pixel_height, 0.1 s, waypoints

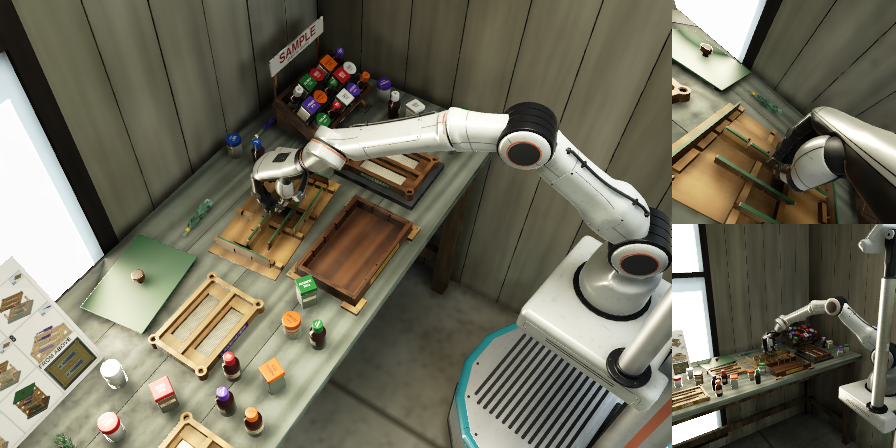R -163 1241 1047, -6 100 3, -89 -7 45, 0, tips 22 56 176, 34 75 177, 10 75 178, -14 57 89, -30 57 80. Base. Camera 1288, -1 78 62, 100 1 0

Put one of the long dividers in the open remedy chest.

R272199066500500500500t503531487i497487494m497484492r500501496l501500498
